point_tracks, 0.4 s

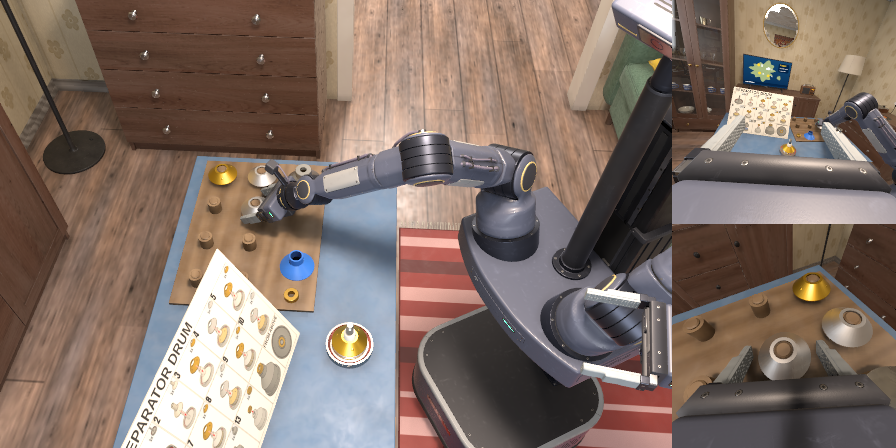R -199 -47 1547, -69 13 71, 44 -71 56, 91. L 372 156 898, -96 -16 22, 26 -81 53, 110. Base. Camera 1213, 0 -62 -78
0: (285.7, 196.3, 1.462)
1: (243.8, 219.9, 1.516)
2: (266.3, 189.2, 1.578)
10: (681.2, 347.3, 0.872)
11: (593.1, 291.4, 0.933)
12: (589.6, 372.0, 0.864)
base: (0.000, 0.000, 0.000)

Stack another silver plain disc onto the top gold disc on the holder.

0: (285.9, 196.8, 1.461)
1: (247.0, 216.6, 1.524)
2: (263.9, 193.3, 1.570)
10: (681.2, 347.4, 0.872)
11: (593.1, 291.5, 0.933)
12: (589.6, 372.1, 0.864)
